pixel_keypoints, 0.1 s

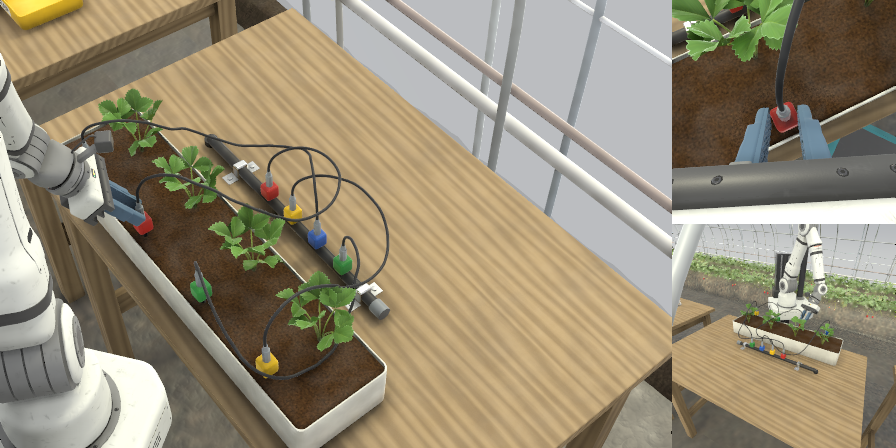R -321 -22 1448, 56 38 73, 30 73 -61, 25. Base. Camera 1252, 1 -64 -77

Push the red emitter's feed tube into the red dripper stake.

R241432499 B500500500
